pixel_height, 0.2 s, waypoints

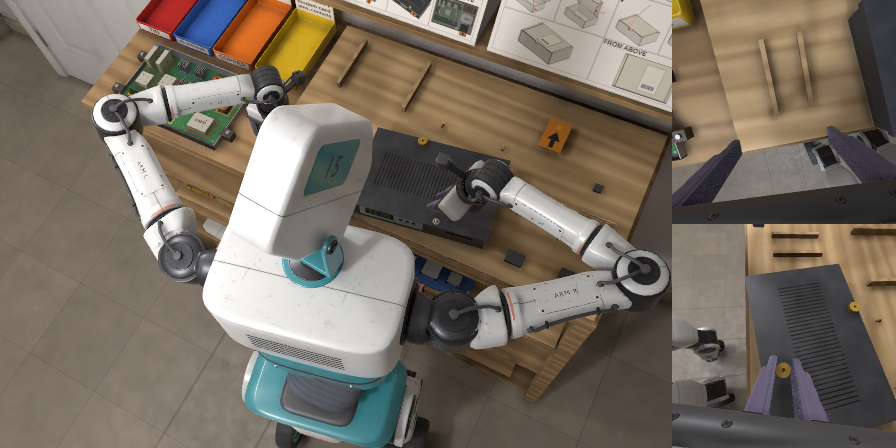R 93 1330 700, -34 89 31, 66 -1 75, 21. L -249 1342 860, 0 100 0, 85 0 -52, 128. Base. Camera 1448, -9 89 44, 100 10 0

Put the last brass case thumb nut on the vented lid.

R435210109500490500495 L287151106500500500499 B500500500
